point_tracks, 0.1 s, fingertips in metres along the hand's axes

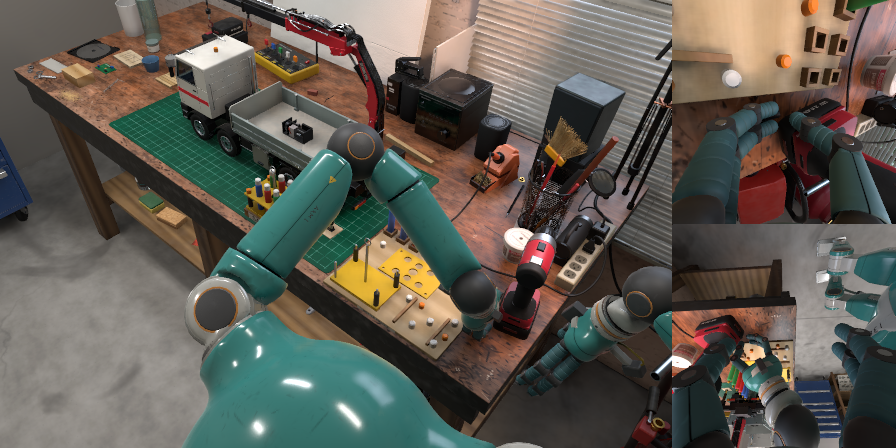R 339 213 860, -25 53 81, -67 51 -54, 110, tips 0 -64 146, 12 63 147, -12 63 147. L 304 189 1090, 34 33 88, 55 -83 10, 12, tips 0 15 145, 12 -14 147, -12 -14 146. Base. Camera 1735, 0 -73 -69
0: (595.2, 328.4, 0.763)
1: (564.9, 331.2, 0.896)
2: (527.9, 383.7, 0.825)
3 thumb: (0.000, -0.064, 0.146)
4 index: (0.012, 0.063, 0.147)
5 middle: (-0.012, 0.063, 0.147)
10: (479.0, 304.8, 0.984)
11: (489.4, 309.9, 1.091)
12: (481.1, 323.2, 1.088)
13 thumb: (0.000, 0.015, 0.145)
14 index: (0.012, -0.014, 0.147)
15 middle: (-0.012, -0.014, 0.146)
base: (0.000, 0.000, 0.000)

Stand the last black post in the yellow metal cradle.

0: (595.3, 328.3, 0.763)
1: (565.0, 331.1, 0.896)
2: (528.0, 383.7, 0.825)
10: (478.5, 306.5, 0.987)
11: (488.9, 311.4, 1.095)
12: (480.6, 324.7, 1.091)
14 index: (0.012, -0.014, 0.146)
